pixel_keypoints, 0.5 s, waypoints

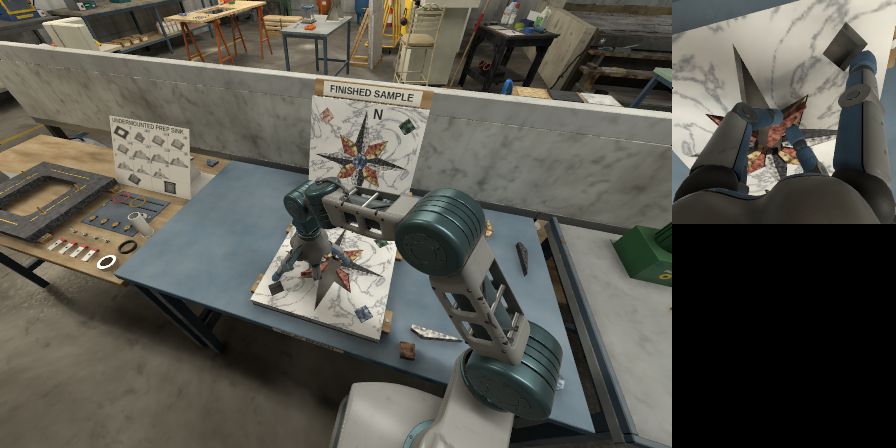R -64 129 742, 0 68 73, -28 -70 65, 11, tips 0 -15 157, 108 0 151, 0 15 157, -97 0 156. Base. Camera 693, 0 -68 -73

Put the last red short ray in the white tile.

R474529501478571509476563498t500509495i500500500m500485492r500500500 B500500500
